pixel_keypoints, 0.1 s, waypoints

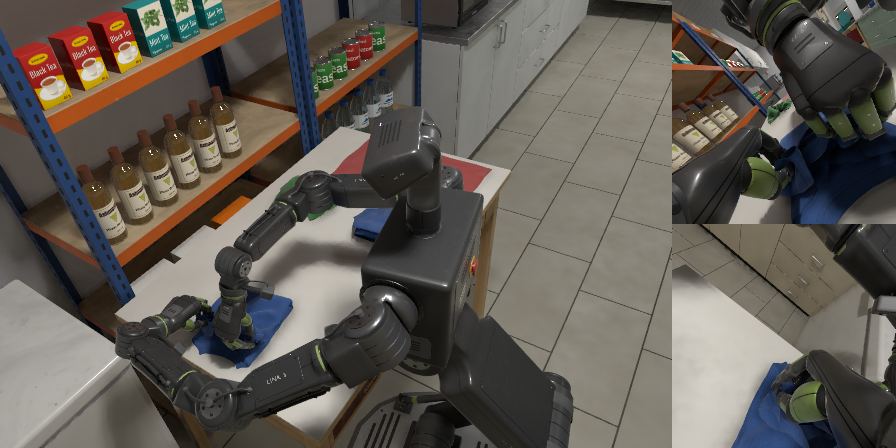R -211 278 1272, 29 53 80, -50 79 -34, 0, tips 17 46 121, 26 56 126, 5 54 125, -12 49 121, -28 50 109. L -332 247 1325, 28 42 86, -39 87 -30, 0, tips 17 -46 121, 21 -62 126, 4 -59 126, -12 -53 122, -28 -55 110. Base. Camera 1872, -10 -76 -64

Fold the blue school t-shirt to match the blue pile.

R390643500415664501410675501t502524487i493481491m500490495r500501501l500501500 L344626501367651501371640501t502477487i498521492m501511495r500500500l500499500 B500500501
